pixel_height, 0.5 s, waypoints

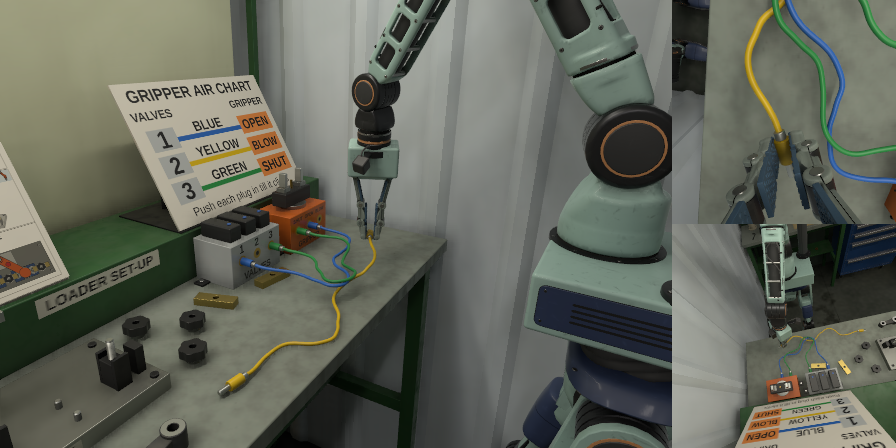R 75 355 925, 1 99 11, -100 0 8, 13. Camera 443, 0 35 94, 100 -1 0

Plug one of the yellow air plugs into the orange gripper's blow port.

R358212103500428500487
